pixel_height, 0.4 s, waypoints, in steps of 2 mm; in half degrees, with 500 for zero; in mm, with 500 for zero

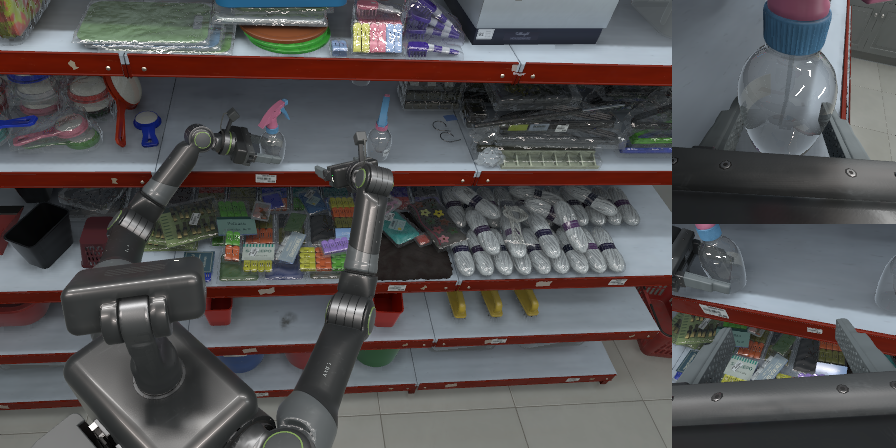R 66 857 997, -34 50 80, 92 0 39, 94. L -108 940 1141, 89 37 28, 30 0 -96, 66. Camera 2168, 5 73 68, 100 -7 0

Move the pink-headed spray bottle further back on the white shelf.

R337165655 L265149612499497500494
